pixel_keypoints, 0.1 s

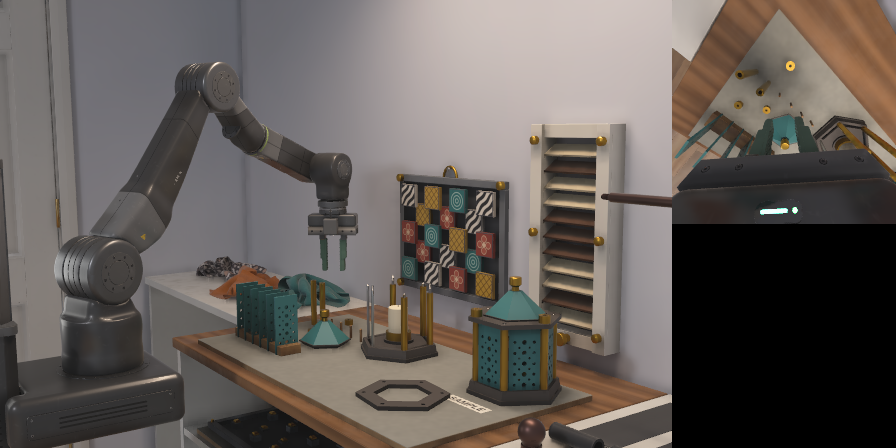R -5 96 1932, 2 99 12, 99 0 -16, 30. Base. Camera 1325, -1 -99 -12

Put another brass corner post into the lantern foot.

R488486517478561517500561517 B500500500
